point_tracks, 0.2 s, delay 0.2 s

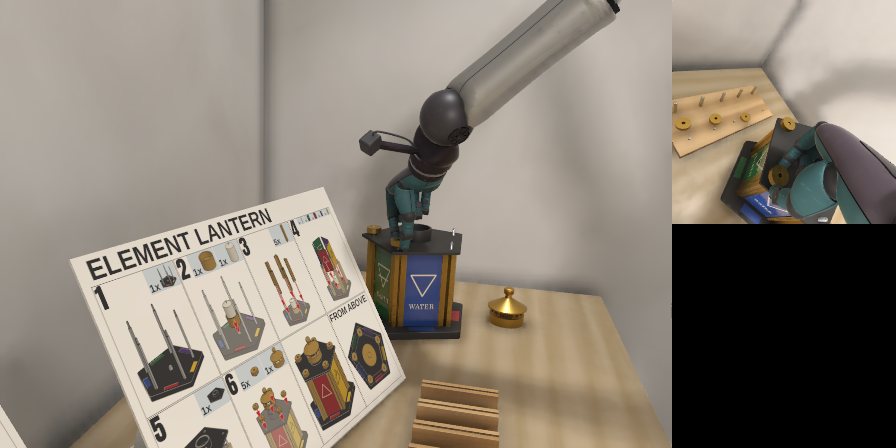R 104 24 1026, -3 96 26, -25 -26 93, 10, tips 14 30 125, 15 65 126, 6 45 69, -10 42 61, -22 40 55. Base. Camera 1255, 3 -96 -26
0: (403.5, 164.8, 0.995)
1: (402.3, 240.8, 1.013)
2: (396.0, 235.6, 1.040)
3: (0.014, 0.030, 0.125)
4: (0.015, 0.065, 0.126)
5: (0.006, 0.045, 0.069)
6: (-0.010, 0.042, 0.061)
7: (-0.022, 0.040, 0.055)
base: (0.000, 0.000, 0.000)

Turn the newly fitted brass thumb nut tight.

0: (403.2, 164.6, 0.995)
1: (402.1, 240.8, 1.012)
2: (395.5, 235.3, 1.041)
3: (0.002, 0.030, 0.124)
4: (0.027, 0.065, 0.125)
5: (0.006, 0.045, 0.070)
